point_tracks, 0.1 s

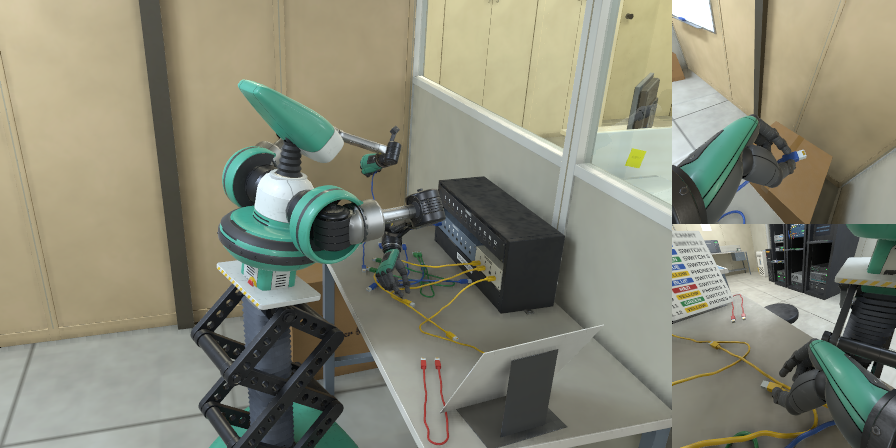R 207 207 1926, 45 89 -9, -66 26 -70, 8, tips 15 30 124, 16 64 125, 6 43 74, -10 40 66, -22 39 59. L 148 -205 2371, 25 35 90, 94 15 -31, 1, tips 17 -36 124, 18 -58 125, 7 -45 63, -10 -43 56, -22 -42 51. Base. Camera 1776, 0 -91 -41
0: (384.7, 255.5, 1.937)
1: (405.3, 288.9, 1.936)
2: (399.9, 292.0, 1.917)
3: (0.015, 0.030, 0.124)
4: (0.016, 0.064, 0.125)
5: (0.006, 0.043, 0.074)
6: (-0.010, 0.040, 0.066)
7: (-0.022, 0.039, 0.059)
10: (367.9, 154.5, 2.263)
11: (376.9, 169.0, 2.368)
12: (371.6, 168.4, 2.375)
13: (0.017, -0.036, 0.124)
14: (0.018, -0.058, 0.125)
15: (0.007, -0.045, 0.063)
16: (-0.010, -0.043, 0.056)
17: (-0.022, -0.042, 0.051)
base: (0.000, 0.000, 0.000)

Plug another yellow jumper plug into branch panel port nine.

0: (386.8, 260.3, 1.936)
1: (406.5, 294.1, 1.934)
2: (402.8, 296.4, 1.919)
3: (0.016, 0.037, 0.122)
4: (0.016, 0.056, 0.123)
5: (0.006, 0.043, 0.072)
6: (-0.010, 0.040, 0.064)
7: (-0.021, 0.040, 0.058)
10: (368.0, 154.5, 2.263)
11: (376.8, 169.0, 2.368)
12: (371.7, 168.4, 2.374)
13: (0.019, -0.058, 0.115)
14: (0.020, -0.036, 0.116)
16: (-0.011, -0.043, 0.056)
17: (-0.022, -0.042, 0.050)
